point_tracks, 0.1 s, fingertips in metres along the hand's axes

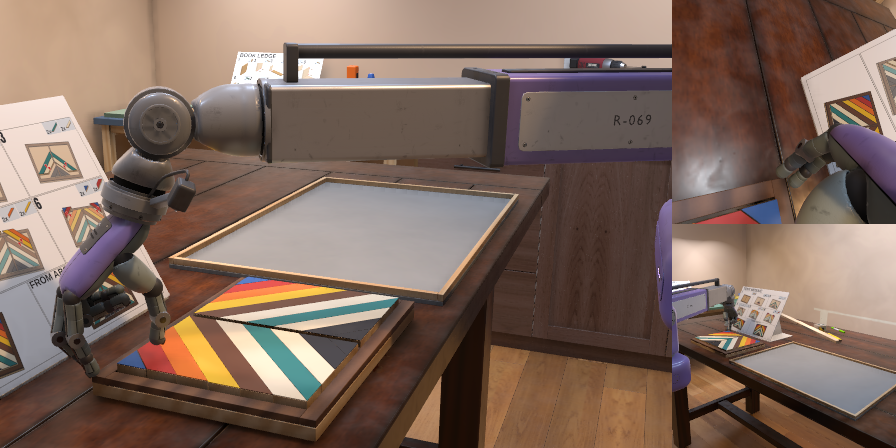R -214 124 825, 26 90 36, -88 37 -29, 55, tips 15 15 122, 24 85 122, 6 86 123, -8 32 78, -18 32 70. Base. Camera 392, 1 -96 -27
0: (80.0, 240.1, 0.782)
1: (158.6, 330.5, 0.836)
2: (87.7, 360.9, 0.815)
3 thumb: (0.015, 0.015, 0.122)
4 index: (0.024, 0.085, 0.122)
5 middle: (0.006, 0.086, 0.123)
6 ring: (-0.008, 0.032, 0.078)
7 little: (-0.018, 0.032, 0.070)
base: (0.000, 0.000, 0.000)

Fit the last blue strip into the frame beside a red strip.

0: (80.3, 224.9, 0.779)
1: (158.1, 317.2, 0.832)
2: (89.6, 346.2, 0.811)
4 index: (0.024, 0.081, 0.122)
5 middle: (0.006, 0.083, 0.123)
6 ring: (-0.008, 0.031, 0.077)
7 little: (-0.018, 0.033, 0.071)
